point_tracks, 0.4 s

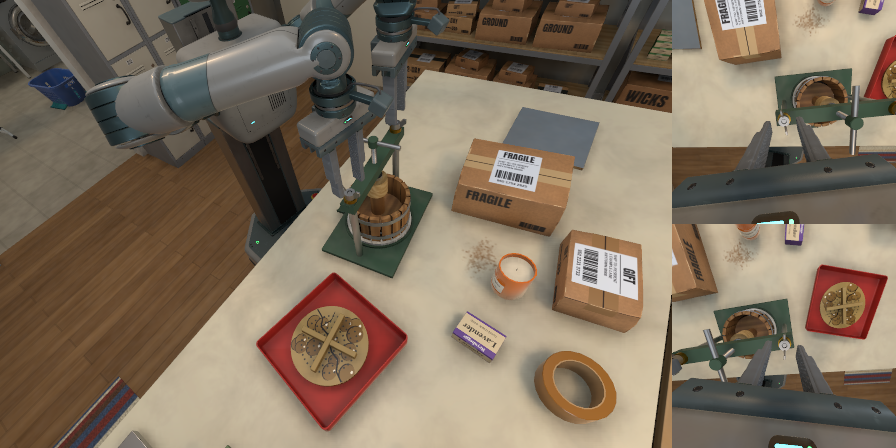R 24 -81 641, 14 60 79, -71 61 -34, 46. L 135 -255 754, 15 60 78, -44 75 -50, 46. Base. Camera 731, -14 -60 -78
0: (338.9, 130.0, 0.547)
1: (359.0, 171.5, 0.653)
2: (335.1, 190.9, 0.630)
10: (394.2, 58.3, 0.660)
11: (389.4, 119.3, 0.738)
12: (399.4, 102.4, 0.770)
base: (0.000, 0.000, 0.000)

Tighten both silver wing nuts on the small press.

0: (340.0, 134.8, 0.555)
1: (359.2, 175.0, 0.661)
2: (336.9, 195.0, 0.637)
10: (395.2, 63.1, 0.667)
11: (390.4, 123.2, 0.745)
12: (399.3, 106.3, 0.778)
